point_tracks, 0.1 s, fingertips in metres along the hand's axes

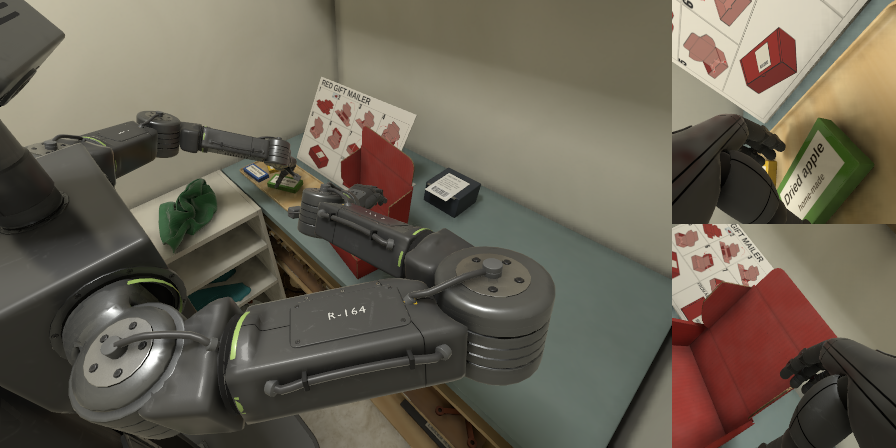R 58 -18 711, 29 48 83, 42 -84 34, 66, tips 13 0 104, 18 79 105, 3 78 106, -11 79 102, -23 80 90. L -175 -158 1128, -35 54 77, -41 65 -64, 78, tips 13 6 104, 17 -84 105, 3 -84 105, -11 -85 102, -24 -85 88. Base. Camera 1488, -6 -71 -70
0: (347.4, 181.5, 0.611)
1: (354.1, 231.7, 0.696)
2: (370.1, 197.8, 0.725)
3 thumb: (0.013, 0.000, 0.104)
4 index: (0.018, 0.079, 0.105)
5 middle: (0.003, 0.078, 0.106)
6 ring: (-0.011, 0.079, 0.102)
7 little: (-0.023, 0.080, 0.090)
10: (292.0, 151.1, 1.036)
11: (275.5, 184.5, 1.097)
12: (290.2, 168.1, 1.159)
13 thumb: (0.013, 0.006, 0.104)
14 index: (0.017, -0.084, 0.105)
15 middle: (0.003, -0.084, 0.105)
16 ring: (-0.011, -0.085, 0.102)
17 little: (-0.024, -0.085, 0.088)
base: (0.000, 0.000, 0.000)

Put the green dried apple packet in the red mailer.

0: (347.5, 181.5, 0.611)
1: (354.2, 231.7, 0.696)
2: (370.2, 197.8, 0.725)
5 middle: (0.003, 0.079, 0.106)
10: (293.0, 156.0, 1.048)
11: (276.7, 188.7, 1.109)
12: (291.2, 172.2, 1.171)
13 thumb: (0.013, 0.006, 0.105)
15 middle: (0.003, -0.085, 0.105)
